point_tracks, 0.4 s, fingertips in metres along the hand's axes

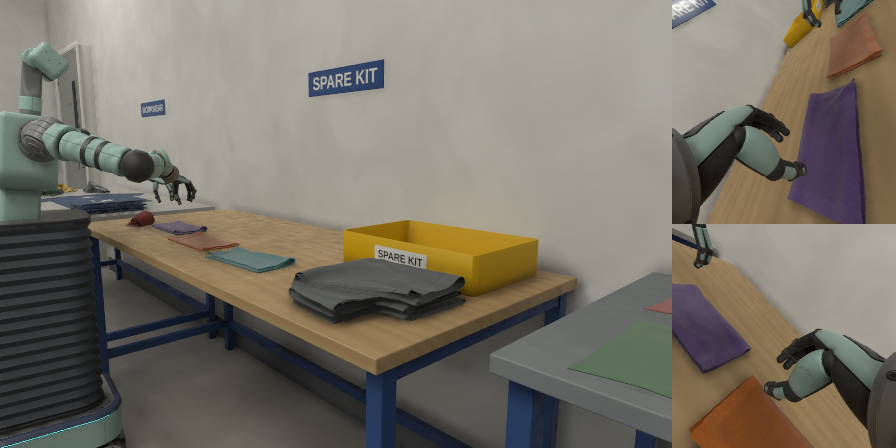R -563 -89 1818, 1 91 40, 57 -34 75, 30, tips 13 18 104, 18 61 105, 3 61 105. L -724 -106 2077, 17 98 13, -98 15 16, 43, tips 13 -12 105, 18 -67 106, 3 -68 105. Base. Camera 349, 0 -99 -16
0: (179.0, 168.2, 1.770)
1: (178.0, 201.2, 1.800)
2: (188.8, 197.2, 1.837)
3 thumb: (0.013, 0.018, 0.104)
4 index: (0.018, 0.061, 0.105)
5 middle: (0.003, 0.061, 0.105)
10: (158.3, 170.1, 2.061)
11: (157.6, 199.3, 2.082)
12: (171.3, 197.0, 2.072)
13 thumb: (0.013, -0.012, 0.105)
14 index: (0.018, -0.067, 0.106)
15 middle: (0.003, -0.068, 0.105)
base: (0.000, 0.000, 0.000)

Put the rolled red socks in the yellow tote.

0: (179.0, 168.2, 1.770)
1: (178.0, 201.3, 1.800)
2: (188.9, 197.2, 1.837)
10: (164.0, 173.8, 2.052)
11: (159.3, 203.2, 2.085)
12: (178.4, 201.1, 2.048)
13 thumb: (0.013, 0.010, 0.104)
14 index: (0.018, -0.089, 0.104)
15 middle: (0.003, -0.090, 0.106)
